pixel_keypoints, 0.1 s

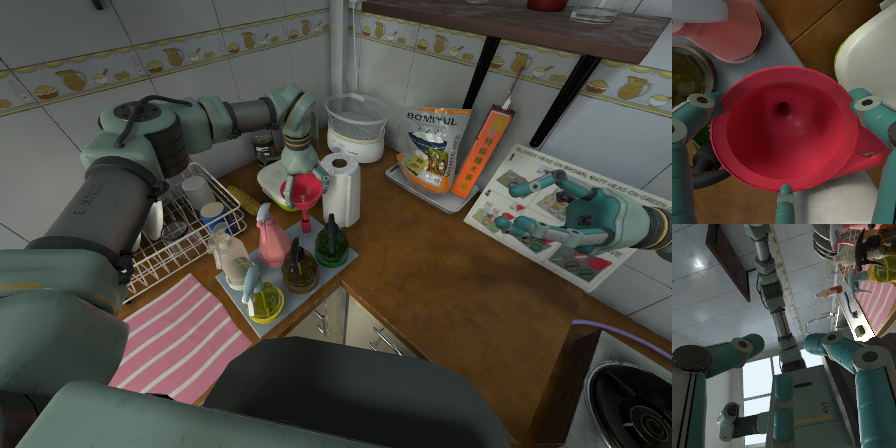R 263 -17 371, -99 -13 11, -13 99 4, 41, tips 0 -28 146, 25 14 146, -25 14 146. L -95 -94 721, -3 65 76, -59 -63 51, 106, tips 0 67 147, 51 -28 147, -51 -27 146. Base. Head 10 49. Camera 670, 0 -66 -75

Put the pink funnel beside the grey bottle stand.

R768498500682448500675514501t500500500i500500500m500500500 L462398508456435502477468514t500491501i494505500m506505500 B500500500 E499500
